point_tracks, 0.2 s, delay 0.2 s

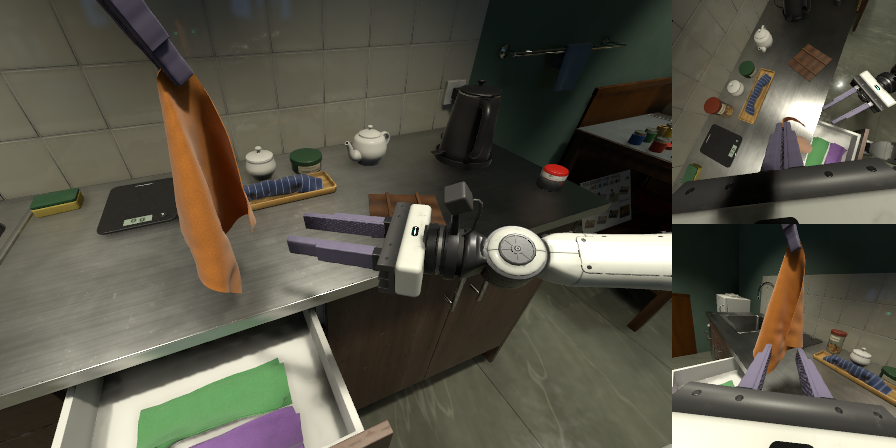R -43 12 432, -94 -11 32, 32 -59 74, 44. L -179 -172 336, 22 41 89, 78 48 -41, 2. Base. Head -22 38. Camera 1363, 0 -79 -62
0: (388.6, 242.2, 0.393)
1: (295.1, 246.1, 0.408)
2: (313.0, 218.5, 0.456)
10: (64.1, -68.9, 0.229)
11: (179.0, 70.5, 0.331)
12: (167.9, 65.1, 0.340)
base: (0.000, 0.000, 0.000)
head: (-0.384, 0.663)

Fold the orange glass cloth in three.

0: (384.6, 250.1, 0.383)
1: (290.7, 248.2, 0.406)
2: (312.6, 221.3, 0.452)
10: (83.6, -70.0, 0.234)
11: (187.1, 68.6, 0.338)
12: (173.1, 63.5, 0.346)
head: (-0.382, 0.665)
